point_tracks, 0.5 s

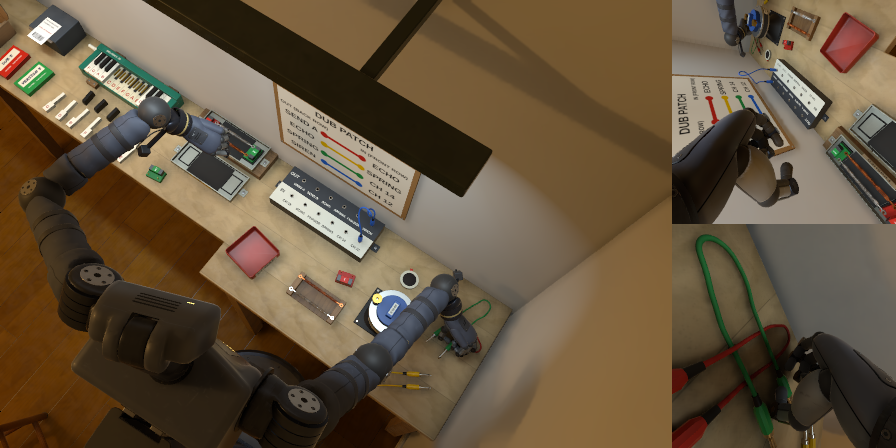R 323 345 1641, -27 71 65, 86 48 -17, 13, tips 17 27 106, 17 66 107, 7 43 74, -10 41 66, -21 39 60. L -310 -220 1541, 17 -22 96, -78 -63 -1, 13, tips 17 -27 107, 17 -67 107, 6 -44 74, -10 -40 66, -21 -39 59. Base. Camera 1647, 2 -37 -93
0: (469.3, 321.1, 1.562)
1: (446.1, 343.8, 1.643)
2: (456.5, 349.9, 1.638)
3: (0.017, 0.027, 0.106)
4: (0.017, 0.066, 0.107)
5: (0.007, 0.043, 0.074)
6: (-0.010, 0.041, 0.066)
7: (-0.021, 0.039, 0.060)
10: (198.3, 142.8, 1.426)
11: (211.3, 134.8, 1.541)
12: (221.1, 142.7, 1.541)
13: (0.017, -0.027, 0.107)
14: (0.017, -0.067, 0.107)
15: (0.006, -0.044, 0.074)
16: (-0.010, -0.040, 0.066)
17: (-0.021, -0.039, 0.059)
base: (0.000, 0.000, 0.000)

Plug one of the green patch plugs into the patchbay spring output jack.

0: (470.4, 322.1, 1.565)
1: (447.2, 344.7, 1.646)
2: (457.7, 350.8, 1.641)
3: (0.018, 0.027, 0.106)
5: (0.007, 0.044, 0.074)
10: (198.3, 142.8, 1.425)
11: (211.2, 134.8, 1.541)
12: (221.0, 142.6, 1.541)
15: (0.006, -0.043, 0.073)
16: (-0.010, -0.040, 0.065)
